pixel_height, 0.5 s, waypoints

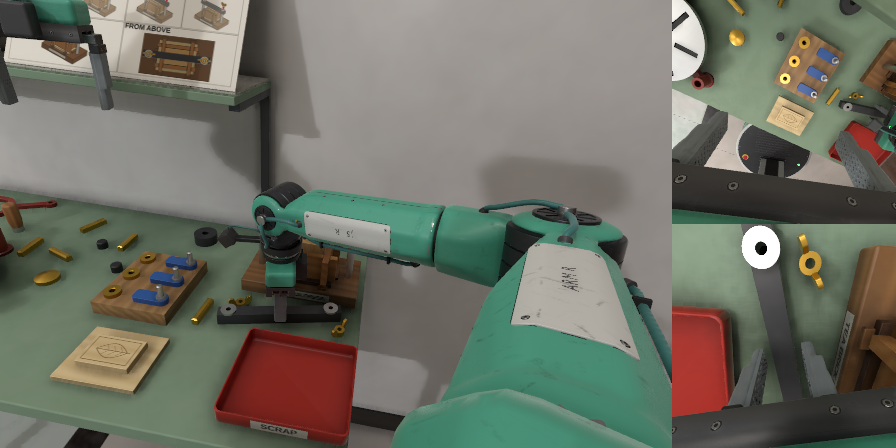R -58 470 488, 1 100 0, -12 0 99, 36. L -377 129 509, 0 100 0, 99 0 17, 110. Camera 503, 5 50 86, 100 -10 0

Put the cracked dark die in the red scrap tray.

R287255136500511500543 L057096374
